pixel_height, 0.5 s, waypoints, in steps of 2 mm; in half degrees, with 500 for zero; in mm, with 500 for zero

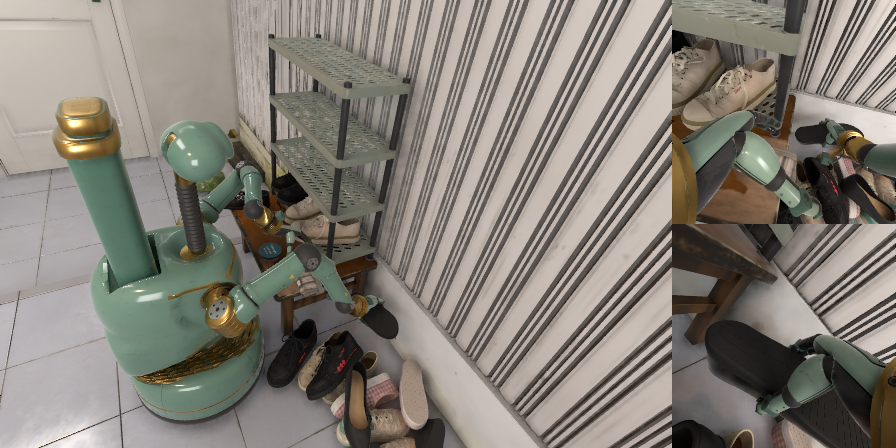R 195 938 732, 17 98 13, 78 -21 59, 68, tips 13 3 106, 18 85 104, 4 83 106. L -31 730 770, 49 66 -57, -51 -32 -80, 81, tips 13 18 99, 18 -97 100, 4 -98 101. Camera 1150, 6 62 79, 100 -9 0

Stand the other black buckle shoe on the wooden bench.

R374287169500500500485t502537496i499475503m500479498 L304222271t500501500i500500500m500500500
